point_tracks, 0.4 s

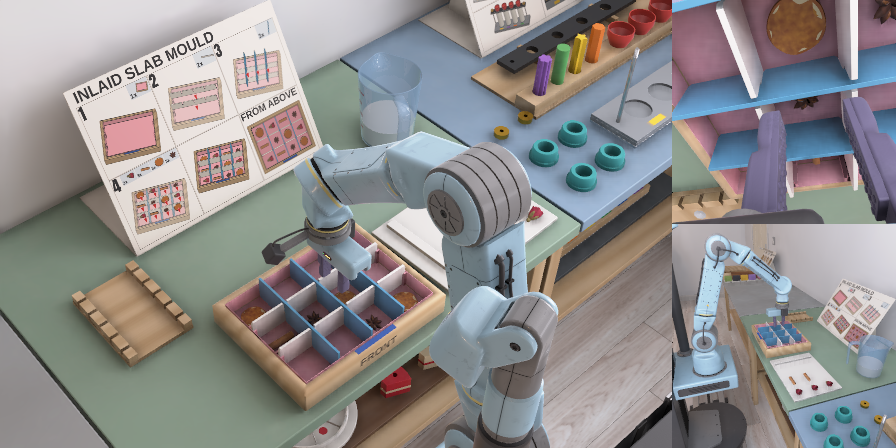R -13 73 1525, -1 70 71, 66 54 -52, 32. Base. Camera 2014, 0 -70 -71
0: (326.7, 215.1, 1.440)
1: (315.6, 260.4, 1.539)
2: (337.4, 279.1, 1.512)
base: (0.000, 0.000, 0.000)

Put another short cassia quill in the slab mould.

0: (375.5, 182.4, 1.492)
1: (361.7, 228.3, 1.591)
2: (383.7, 245.7, 1.564)
